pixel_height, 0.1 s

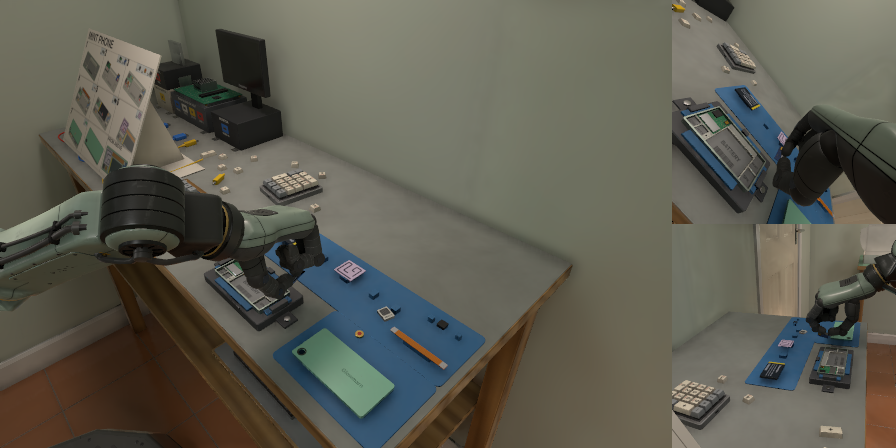R -64 412 463, 28 96 5, 56 -21 80, 0, tips 23 45 129, 25 67 131, 8 54 76, -14 51 67. Camera 461, -1 56 83, 100 2 0

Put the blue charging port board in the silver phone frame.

R286284043502504517501t501506497i501495497m500500500r500500500
